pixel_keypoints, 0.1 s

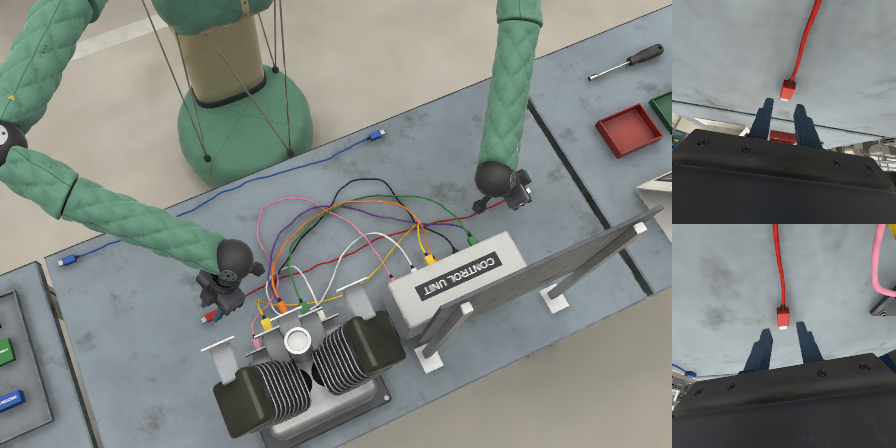R -287 198 1496, -35 59 73, 67 70 -25, 34. L 462 -85 1605, 53 8 85, -37 -87 32, 30. Base. Camera 2401, 1 -35 -94

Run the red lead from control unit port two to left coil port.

R387585500 L669438500 B500500500
